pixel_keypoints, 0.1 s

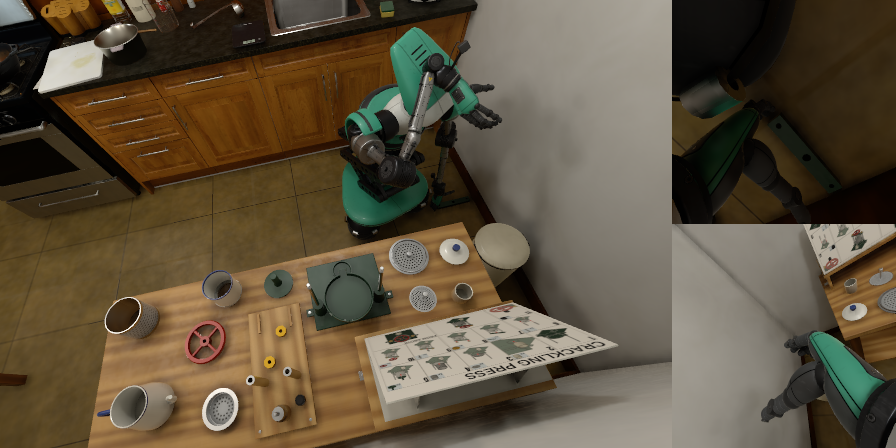R 483 -368 929, 95 5 30, 3 97 -25, 96, tips 15 -12 123, 21 106 124, 4 106 125, -13 107 122, -28 104 102. L 709 -161 1981, 82 14 55, 53 -53 -66, 96, tips 15 36 107, 21 -130 107, 4 -130 108, -13 -131 104, -31 -125 83. Base. Camera 1762, -9 -50 -86

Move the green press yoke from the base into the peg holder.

R623310500 L595457501614454501600469501t500500500i500500500m500500500r500500500l501500500 B500500500
